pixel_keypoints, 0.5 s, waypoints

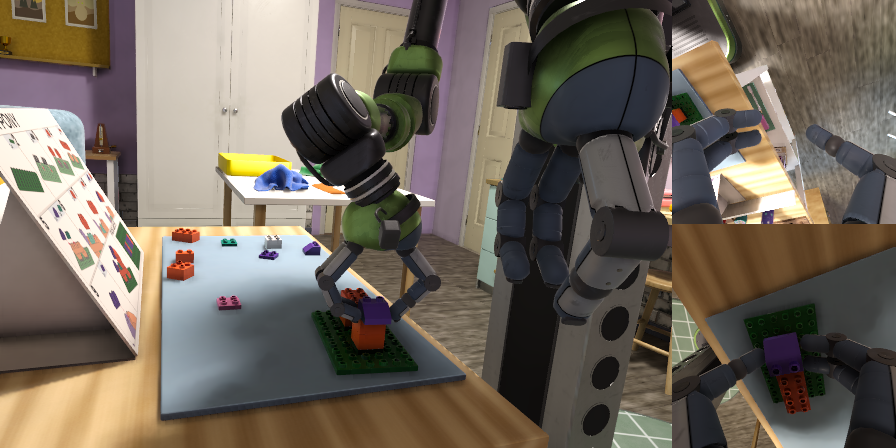R 43 112 551, -8 99 14, -99 -6 -11, 34, tips 0 -26 129, 12 24 129, -12 26 128. L 118 42 262, -8 98 20, -10 19 -98, 43, tips 0 31 129, 12 -30 131, -12 -30 130. Base. Camera 278, 7 -98 -21

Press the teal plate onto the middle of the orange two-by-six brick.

R546479509562635498510630496t500496500i500505501m500503502 L750277501t500500500i500500500m500500500 B500500500
